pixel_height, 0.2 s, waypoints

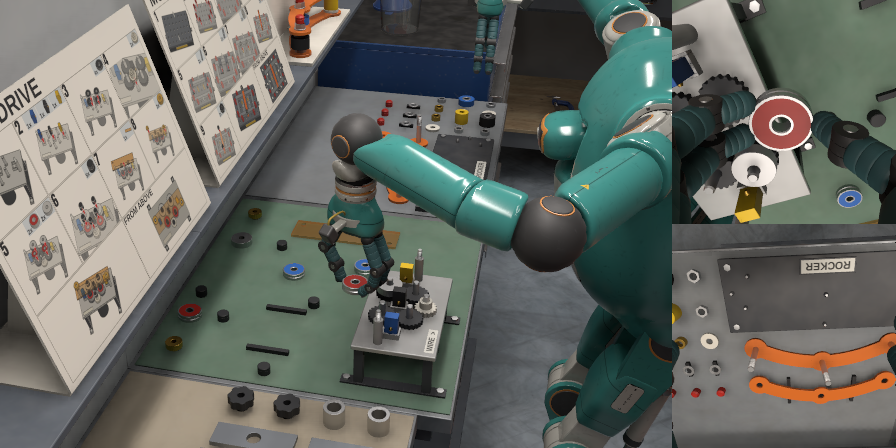R 313 666 1793, 0 100 0, -22 0 -98, 126, tips 0 -75 146, 12 74 147, -12 74 147. L 28 781 1136, 0 100 0, -81 0 59, 32, tips 0 25 145, 12 -24 146, -12 -25 146. Base. Camera 919, 0 52 86, 100 0 0

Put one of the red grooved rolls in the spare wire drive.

R485053253500500500500 L385280146500500499485t500493498i500504499m500507499 B500500500
